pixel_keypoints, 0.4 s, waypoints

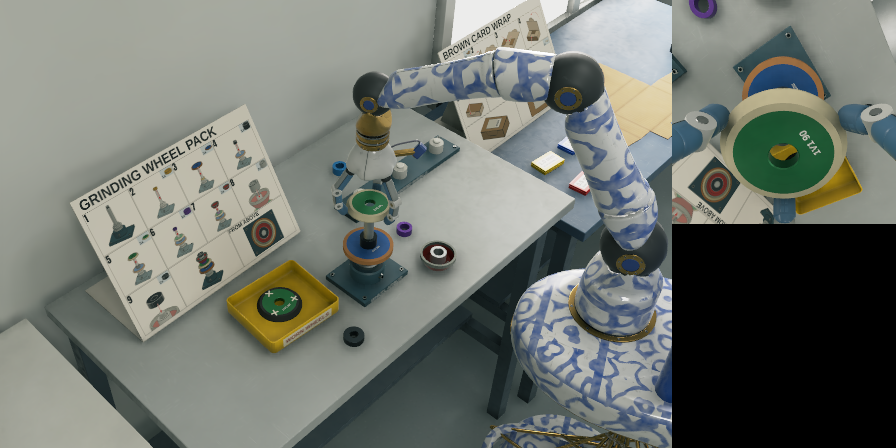R 64 -37 1634, -1 73 68, -31 65 -69, 84, tips 0 -51 146, 43 25 146, -43 25 147. Base. Camera 2140, 0 -73 -68

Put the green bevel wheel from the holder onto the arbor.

R534410511538461507526505513t500513499i482490497m518490497 B500500500
